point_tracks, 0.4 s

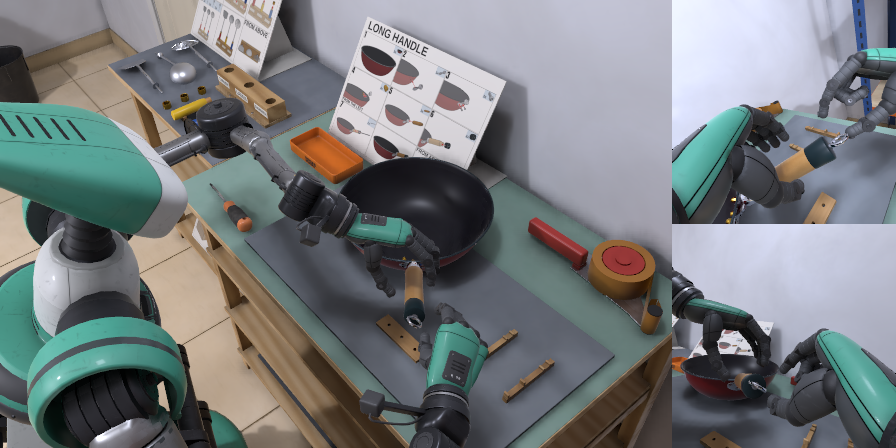R 145 152 968, -8 -18 98, 44 -89 -12, 18, tips 15 24 124, 15 70 126, 7 44 74, -10 40 66, -22 39 60. L 117 95 1035, 40 85 36, -91 31 26, 52, tips 15 -14 124, 21 -80 125, 4 -80 125, -12 -81 122, -28 -83 109. Base. Camera 952, -8 -73 -68
0: (452.8, 355.0, 0.850)
1: (425.9, 335.4, 0.970)
2: (437.6, 313.5, 0.965)
3: (0.015, 0.024, 0.124)
4: (0.015, 0.070, 0.126)
5: (0.007, 0.044, 0.074)
6: (-0.010, 0.040, 0.066)
7: (-0.022, 0.039, 0.060)
10: (380.5, 218.7, 0.992)
11: (387.4, 288.7, 1.045)
12: (429.6, 275.7, 1.026)
13: (0.015, -0.014, 0.124)
14: (0.021, -0.080, 0.125)
15: (0.004, -0.080, 0.125)
16: (-0.012, -0.081, 0.122)
17: (-0.028, -0.083, 0.109)
base: (0.000, 0.000, 0.000)

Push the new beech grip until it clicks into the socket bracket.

0: (430.3, 363.5, 0.858)
1: (413.3, 337.9, 0.979)
2: (426.3, 317.5, 0.971)
4: (0.015, 0.071, 0.126)
7: (-0.021, 0.039, 0.060)
10: (377.1, 237.8, 0.984)
11: (390.9, 307.4, 1.033)
12: (432.0, 291.7, 1.012)
13: (0.014, -0.013, 0.125)
14: (0.021, -0.081, 0.125)
17: (-0.027, -0.082, 0.109)
